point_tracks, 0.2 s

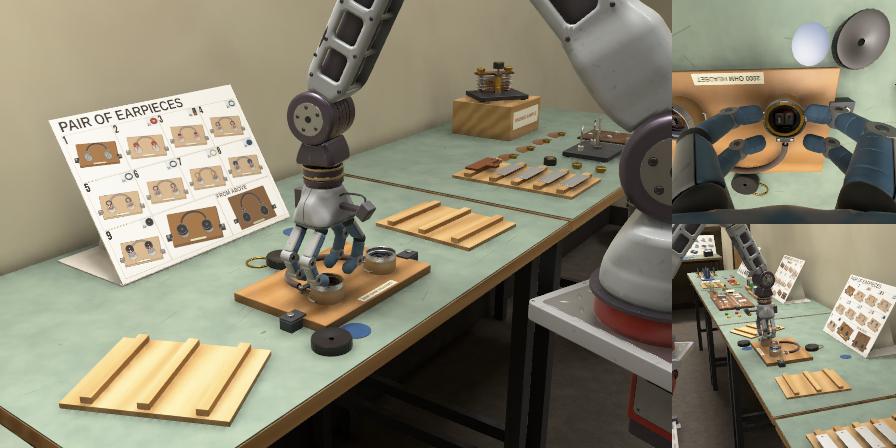R -15 81 1149, 2 94 34, -63 28 -73, 41, tips 19 -28 131, 18 29 131, -18 29 131, -18 -29 131. Camera 1336, -2 -94 -34
0: (323.2, 201.3, 1.109)
1: (338.0, 269.5, 1.172)
2: (312.5, 282.8, 1.127)
3: (0.019, -0.028, 0.131)
4: (0.018, 0.029, 0.131)
5: (-0.018, 0.029, 0.131)
6: (-0.018, -0.029, 0.131)

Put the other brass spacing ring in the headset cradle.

0: (317.8, 184.8, 1.123)
1: (334.5, 251.7, 1.191)
2: (304.0, 266.9, 1.136)
3: (0.019, -0.035, 0.135)
4: (0.018, 0.035, 0.136)
5: (-0.018, 0.036, 0.136)
6: (-0.018, -0.035, 0.136)
